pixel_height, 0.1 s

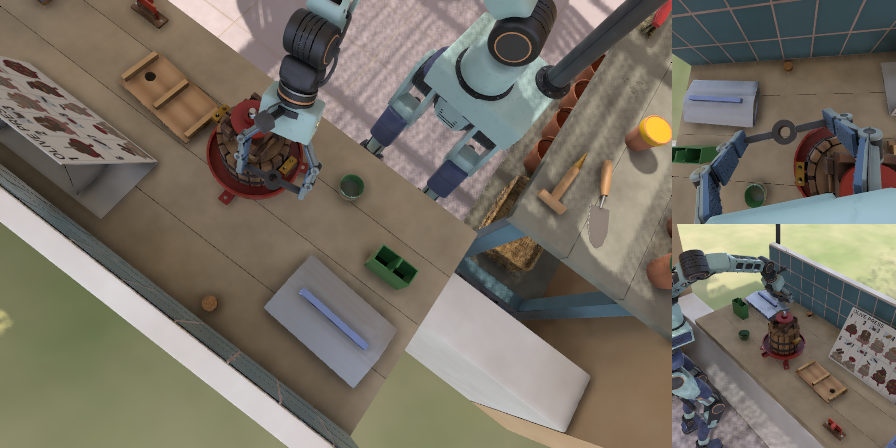R -4 753 285, -18 87 -47, -93 1 37, 115. Base. Camera 1019, 15 96 25, 99 -16 0

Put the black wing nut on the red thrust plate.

R261145294500500500487 B500500500
